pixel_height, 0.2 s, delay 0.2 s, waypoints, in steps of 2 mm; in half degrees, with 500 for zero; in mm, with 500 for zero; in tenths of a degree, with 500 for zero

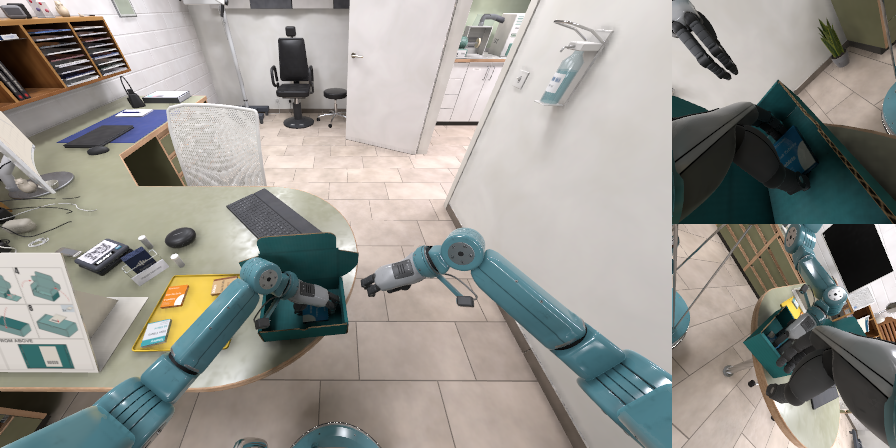R 112 503 282, -10 97 24, -99 -7 -12, 30, tips 15 24 124, 21 69 126, 4 69 125. L -57 607 280, -1 100 9, -99 0 -11, 71, tips 15 -3 125, 21 -88 125, 4 -89 125. Base. Camera 1375, 0 70 72, 100 0 0

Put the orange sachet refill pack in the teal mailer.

R380289436500500500501t500500500i500500500m500500499 L310303418500499500504t500501500i500497500m500497500 B500500500
